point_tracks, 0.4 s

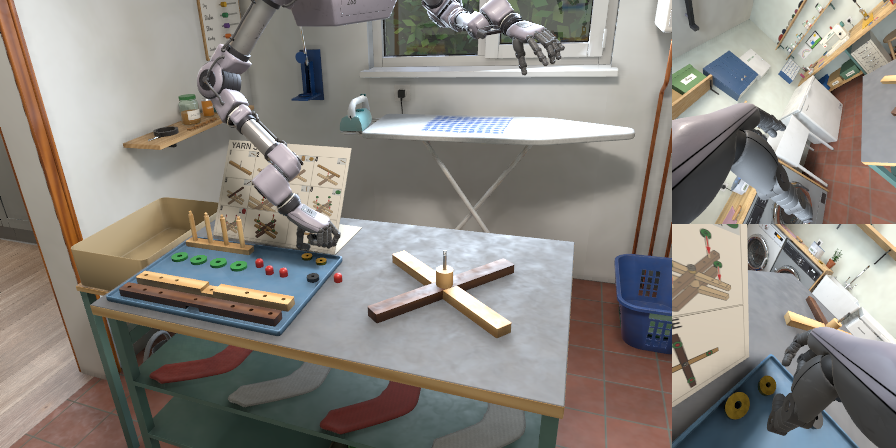R -47 69 1430, 7 91 41, 99 -1 -16, 25, tips 15 19 109, 23 74 110, 5 43 74, -11 40 66, -27 37 60. L 561 -444 1517, 38 92 11, -22 -2 97, 96, tips 15 12 123, 26 -105 124, 5 -106 125, -16 -106 122, -40 -102 103. Base. Camera 691, -7 -91 -41
0: (313.4, 207.1, 1.381)
1: (309.2, 249.0, 1.433)
2: (325.7, 249.0, 1.426)
3: (0.015, 0.019, 0.109)
4: (0.023, 0.074, 0.110)
5: (0.005, 0.043, 0.074)
6: (-0.011, 0.040, 0.066)
7: (-0.027, 0.037, 0.060)
10: (520.0, 24.1, 1.504)
11: (523.2, 70.3, 1.573)
12: (547.4, 59.4, 1.460)
13: (0.015, 0.012, 0.123)
14: (0.026, -0.105, 0.124)
15: (0.005, -0.106, 0.125)
16: (-0.016, -0.106, 0.122)
17: (-0.040, -0.102, 0.103)
base: (0.000, 0.000, 0.000)

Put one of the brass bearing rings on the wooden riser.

0: (314.6, 209.4, 1.385)
1: (310.3, 251.3, 1.436)
2: (326.9, 250.8, 1.432)
5: (0.005, 0.044, 0.075)
6: (-0.011, 0.040, 0.065)
10: (520.0, 24.1, 1.504)
11: (523.2, 70.3, 1.573)
12: (547.3, 59.4, 1.460)
